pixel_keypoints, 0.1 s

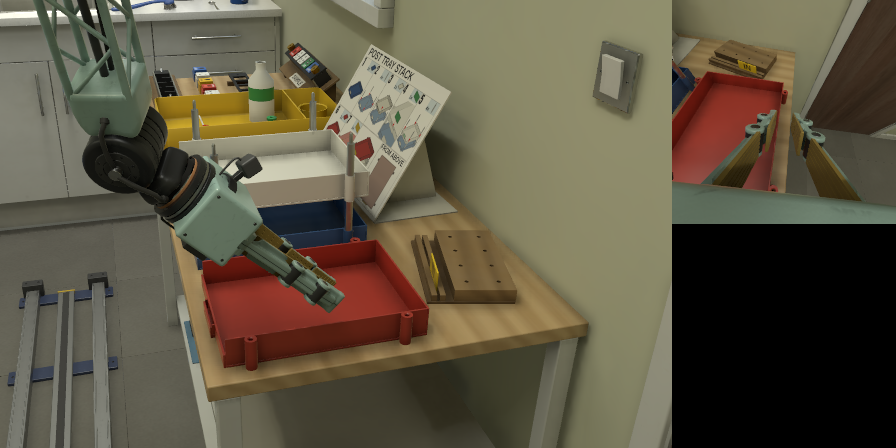R -21 91 1049, 68 54 50, 29 42 -86, 30. Base. Camera 668, 2 -90 -44

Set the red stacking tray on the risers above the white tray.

R418548516475600515483626516 B500500500
